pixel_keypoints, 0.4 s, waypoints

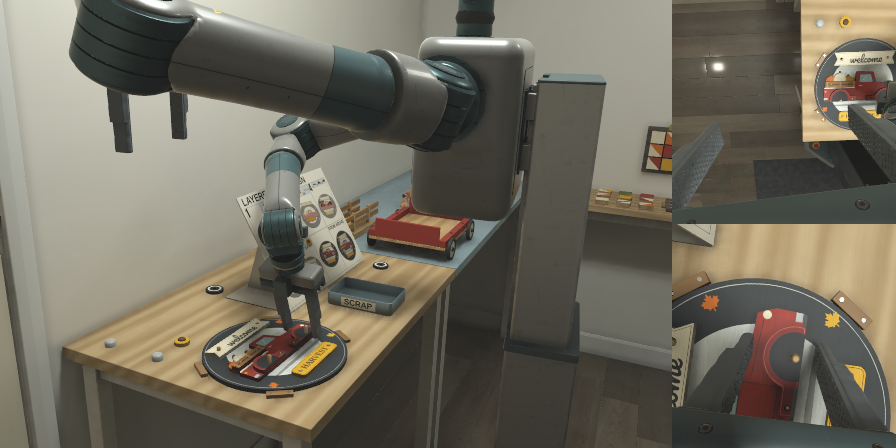R -73 223 1325, 13 83 54, 89 15 -43, 62. L -284 -134 955, -2 96 29, 35 -27 90, 128. Base. Camera 636, 2 -96 -29

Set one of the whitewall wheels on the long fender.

R462552509454613507487624507 L312251500 B500500500
